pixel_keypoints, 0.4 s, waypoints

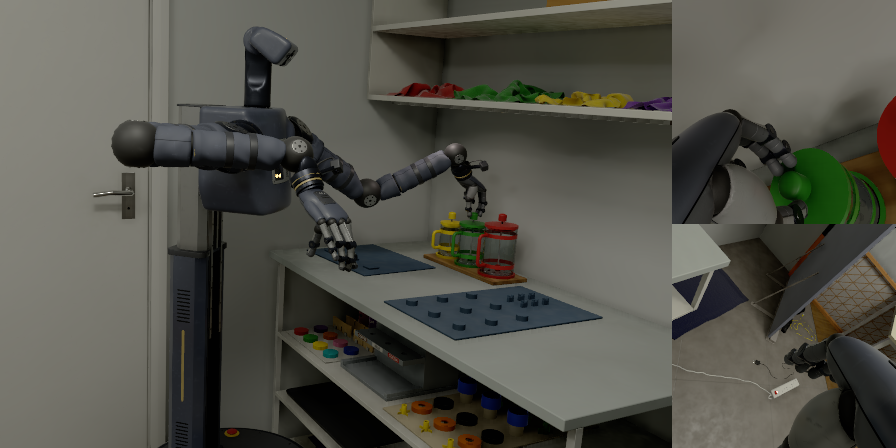R -10 66 1398, -6 98 19, 69 17 -70, 96, tips 15 -12 123, 21 106 124, 4 106 125, -13 107 122, -28 104 102. L 462 -37 2345, -5 98 18, -75 8 -66, 30, tips 15 -24 124, 24 -70 126, 6 -70 125, -10 -40 64, -22 -40 57. Base. Camera 565, 5 -98 -19

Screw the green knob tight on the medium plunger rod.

R497460500475539500515557500 L639429499636484494637480505t500501501i500500500m500500500r500500501l500500501 B500500500
